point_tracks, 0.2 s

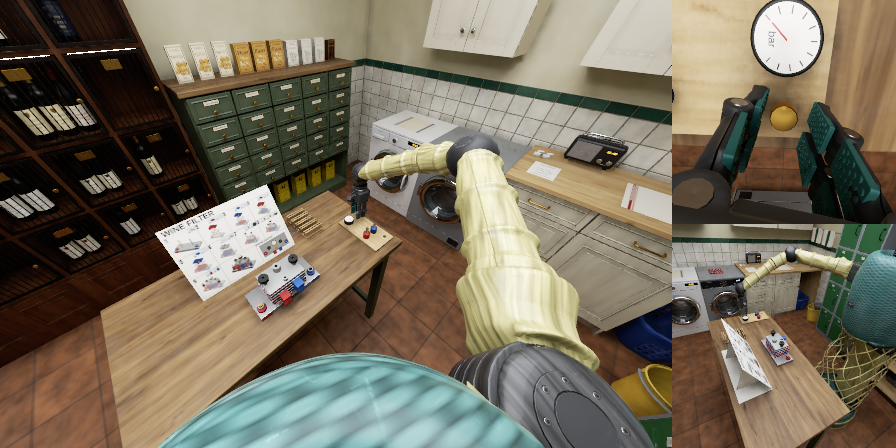R 113 -61 1147, 1 71 70, -46 -62 63, 38. Base. Camera 812, 0 -71 -70
0: (358.8, 192.1, 1.063)
1: (360.2, 214.4, 1.129)
2: (354.2, 207.8, 1.165)
base: (0.000, 0.000, 0.000)

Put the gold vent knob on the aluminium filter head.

0: (358.7, 194.0, 1.070)
1: (360.1, 216.0, 1.136)
2: (354.2, 209.4, 1.173)
